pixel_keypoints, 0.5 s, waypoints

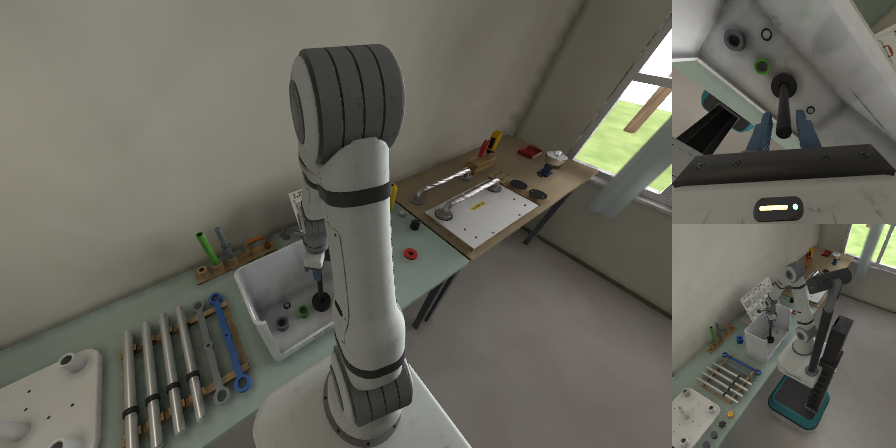R -53 144 754, 0 71 71, 15 -70 70, 31. Base. Head -32 45. Camera 848, 0 -71 -71

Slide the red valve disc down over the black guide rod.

R481511426483571428480527466 B500500500 E501500
